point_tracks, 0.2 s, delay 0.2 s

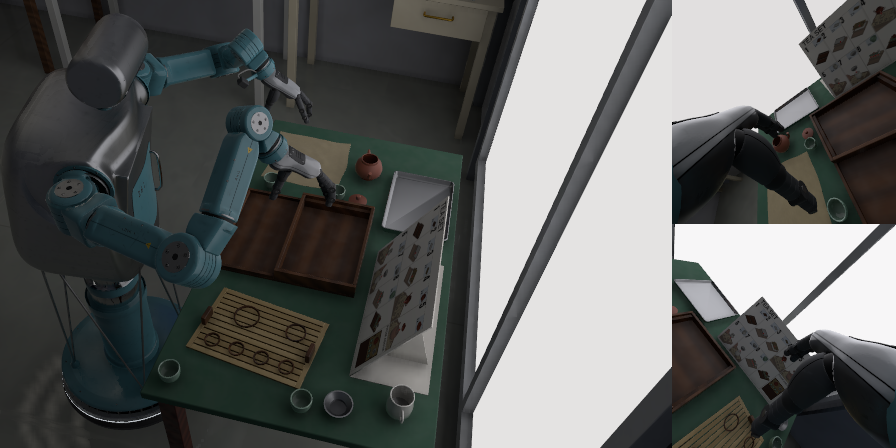R -75 -59 1284, -8 70 71, 100 4 7, 96, tips 15 -12 123, 21 106 124, 4 106 125. L -139 -293 1644, -8 70 71, -100 -5 -7, 96, tips 15 12 123, 21 -106 124, 4 -106 125. Base. Camera 1280, 8 -70 -71
0: (302.3, 151.4, 1.199)
1: (272.9, 194.2, 1.280)
2: (327.2, 196.7, 1.288)
3: (0.015, -0.012, 0.123)
4: (0.021, 0.106, 0.124)
5: (0.004, 0.106, 0.125)
10: (285.4, 77.8, 1.559)
11: (263.1, 114.9, 1.640)
12: (305.5, 117.3, 1.648)
13: (0.015, 0.012, 0.123)
14: (0.021, -0.106, 0.124)
15: (0.004, -0.106, 0.125)
base: (0.000, 0.000, 0.000)

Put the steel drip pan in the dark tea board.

0: (302.4, 151.3, 1.199)
1: (273.0, 194.2, 1.280)
2: (327.2, 196.7, 1.288)
10: (285.4, 77.8, 1.559)
11: (263.1, 114.8, 1.640)
12: (305.6, 117.3, 1.648)
base: (0.071, 0.102, -0.078)
